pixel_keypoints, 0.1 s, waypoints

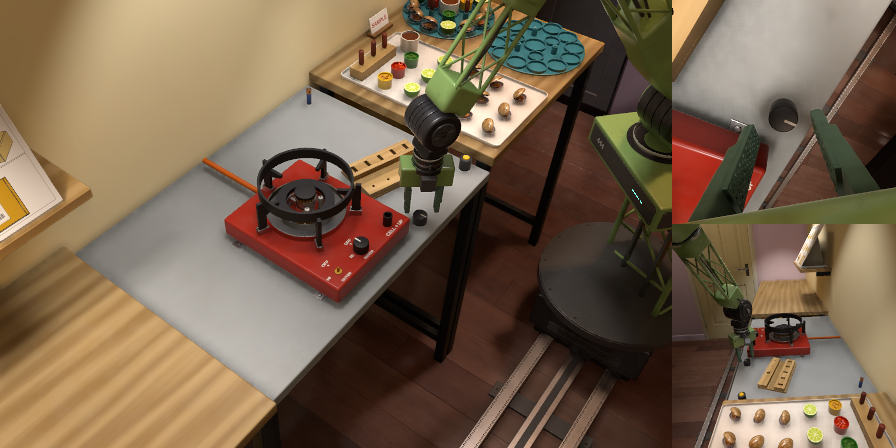R 190 -34 1606, -1 69 72, 100 -2 3, 54. Base. Camera 1998, 0 -69 -72

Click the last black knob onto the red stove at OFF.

R587434516566492515598491515 B500500500
